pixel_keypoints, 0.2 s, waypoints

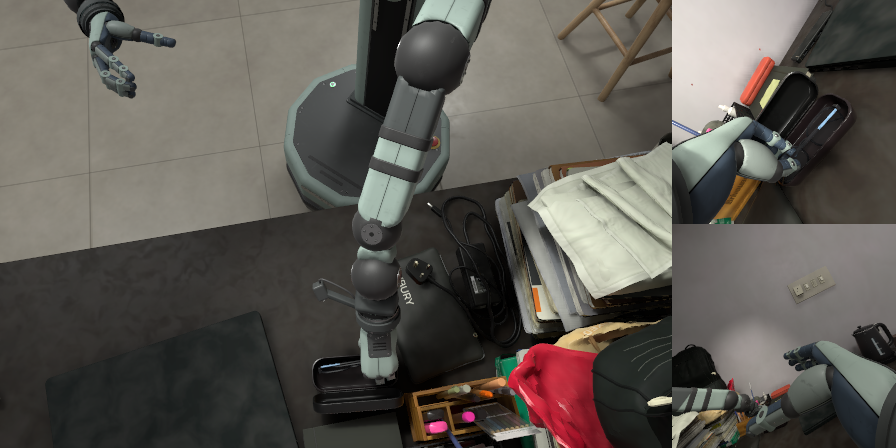R -262 -229 753, 92 39 -10, -37 71 -60, 81, tips 13 -10 103, 18 89 104, 3 90 105, -11 90 102. L 58 227 879, 5 37 93, -6 -93 37, 1, tips 12 -31 105, 18 -45 106, 3 -44 105, -11 -43 102. Camera 937, 0 -37 -93

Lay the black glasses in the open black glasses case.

R240210500 L536689502534698501535713503t501488497i499507497m500501500r501502499
